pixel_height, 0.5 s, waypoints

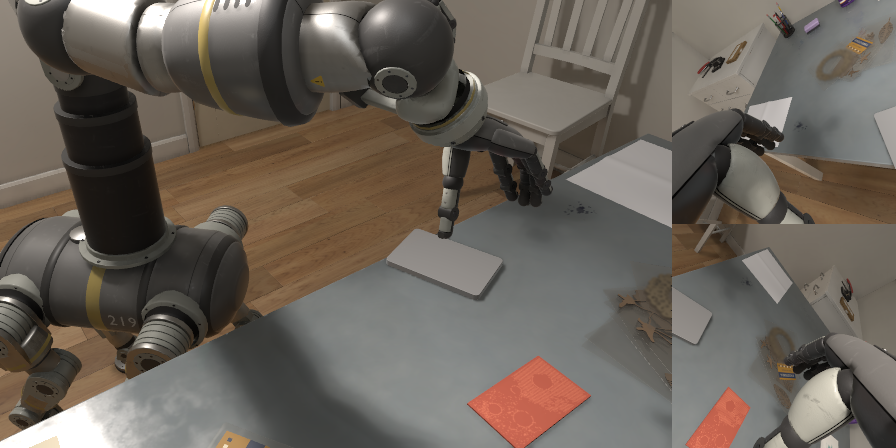R 144 310 474, 13 98 -12, 81 -3 59, 81, tips 13 -10 103, 18 89 104, 3 90 105, -11 90 102, -24 88 86. L 118 275 875, 0 100 0, -99 0 15, 81, tips 13 10 103, 18 -89 104, 3 -89 105, -11 -90 102, -24 -88 86. Camera 559, 0 57 82, 100 0 0

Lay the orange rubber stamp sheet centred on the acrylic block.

R463313112500500503500 L406126150500500503500
